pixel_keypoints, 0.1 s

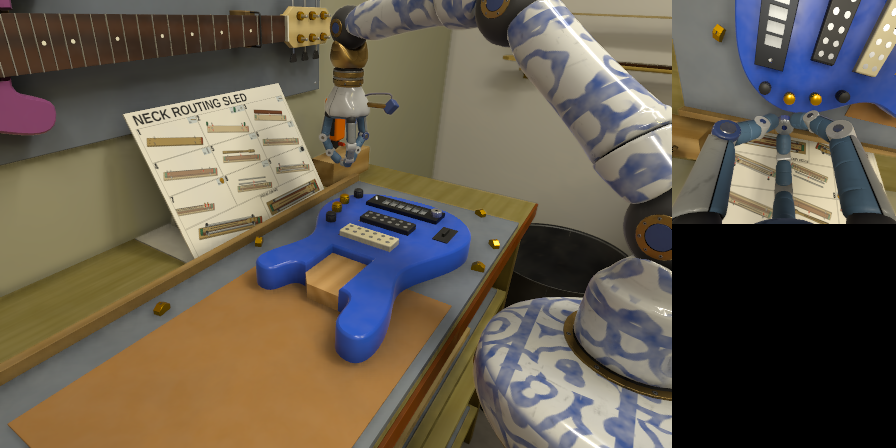R 20 -139 939, -2 89 45, -76 28 -59, 17, tips 0 -16 146, 15 8 146, -15 8 146. Base. Camera 459, 3 -89 -45

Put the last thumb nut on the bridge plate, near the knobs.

R517315501518399499513404503t500506498i494496497m505497497 B500500500
